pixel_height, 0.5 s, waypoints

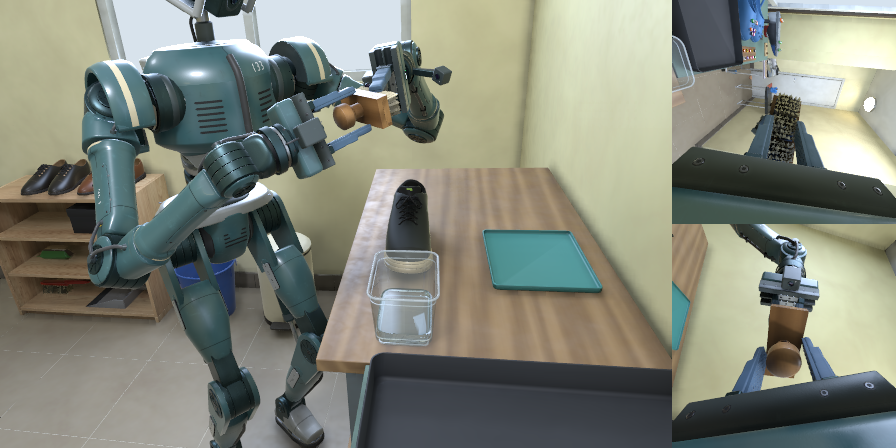R 16 160 749, 83 -21 52, -36 -91 20, 49. L 58 149 780, -28 16 -95, -17 -98 -12, 29. Base. Camera 517, -3 42 91, 100 7 0

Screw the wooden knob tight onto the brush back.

R352112356542489526451 L377099367500501500471 B500500500
